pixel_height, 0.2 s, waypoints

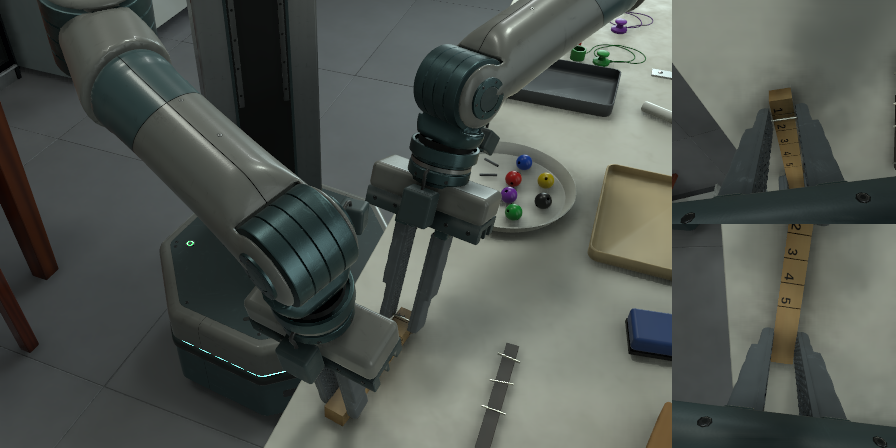R 0 597 423, 12 97 18, 84 0 -55, 21. L 68 589 527, -19 94 -29, 84 0 -55, 24. Camera 619, -1 65 76, 100 1 0

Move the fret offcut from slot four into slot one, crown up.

R342395021499499501491 L403314026501499500494
